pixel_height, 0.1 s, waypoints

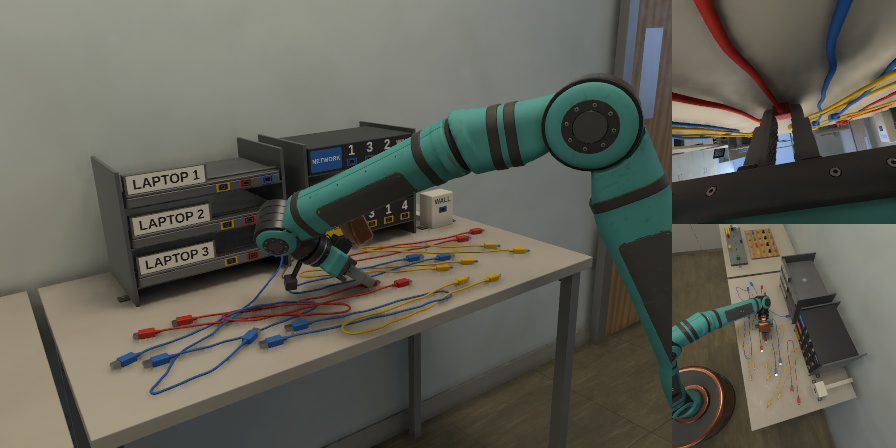R 38 454 1075, 71 63 33, -42 0 91, 16. Camera 471, -1 30 96, 100 5 0

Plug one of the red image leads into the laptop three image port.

R364272032499500501485
